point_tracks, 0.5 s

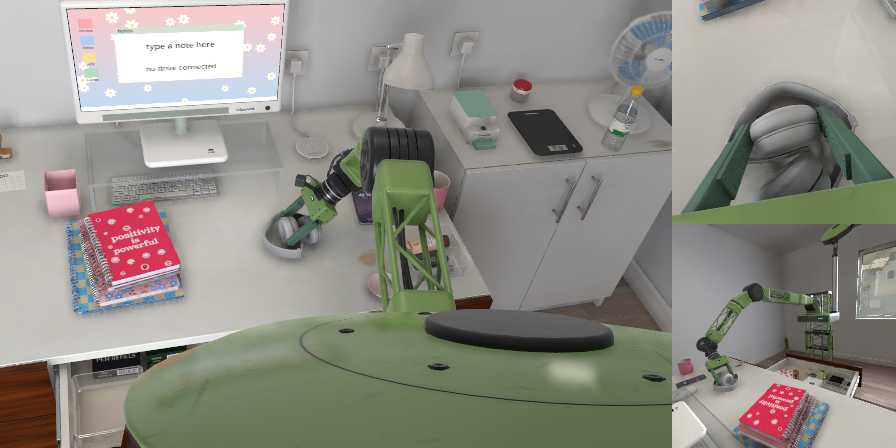R -125 15 1890, -72 61 32, -29 -69 66, 73. Camera 2132, 12 -71 -69
0: (319.8, 199.5, 1.852)
1: (290.6, 241.8, 1.859)
2: (281.6, 216.4, 1.921)

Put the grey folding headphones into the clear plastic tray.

0: (321.4, 188.7, 1.827)
1: (291.2, 229.7, 1.838)
2: (283.3, 207.9, 1.891)
